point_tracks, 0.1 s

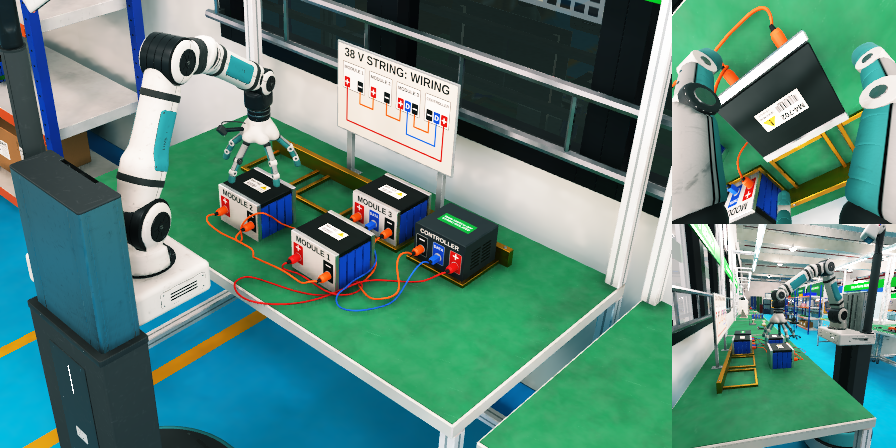R -202 -153 2480, -2 83 55, 69 -39 61, 158, tips 0 -100 141, 99 -32 138, 59 81 141, -58 81 141, -95 -31 141. Base. Camera 1394, 1 -84 -54
0: (258.4, 126.0, 2.414)
1: (234.4, 177.8, 2.425)
2: (283.5, 154.5, 2.535)
3: (0.000, -0.100, 0.141)
4: (0.099, -0.032, 0.138)
5: (0.059, 0.081, 0.141)
6: (-0.058, 0.081, 0.141)
7: (-0.095, -0.031, 0.141)
base: (0.000, 0.000, 0.000)

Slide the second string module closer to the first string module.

0: (258.3, 128.6, 2.418)
1: (234.2, 180.4, 2.429)
2: (283.4, 157.1, 2.538)
4: (0.097, -0.031, 0.139)
6: (-0.058, 0.081, 0.140)
7: (-0.094, -0.030, 0.141)
